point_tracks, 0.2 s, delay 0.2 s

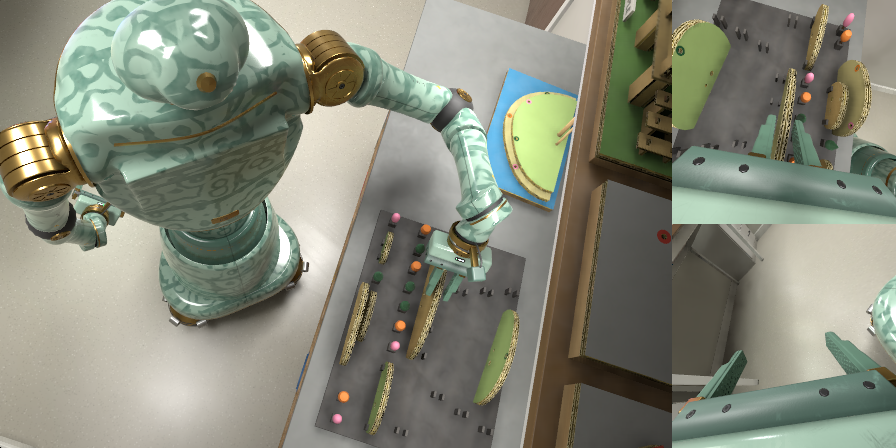R -664 -101 1517, -17 -61 77, 81 36 47, 110. L 199 130 1028, -25 75 61, -95 -32 1, 24. Base. Camera 1945, 11 -34 -93
0: (95.6, 212.6, 1.424)
1: (79.6, 178.5, 1.487)
2: (125.6, 196.5, 1.548)
10: (462.3, 245.1, 0.954)
11: (427.1, 286.3, 1.028)
12: (448.6, 293.5, 1.028)
base: (0.000, 0.000, 0.000)

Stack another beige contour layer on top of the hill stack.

0: (95.6, 212.6, 1.424)
1: (79.6, 178.5, 1.487)
2: (125.5, 196.5, 1.548)
10: (461.8, 245.5, 0.959)
11: (426.9, 286.5, 1.033)
12: (448.3, 293.7, 1.032)
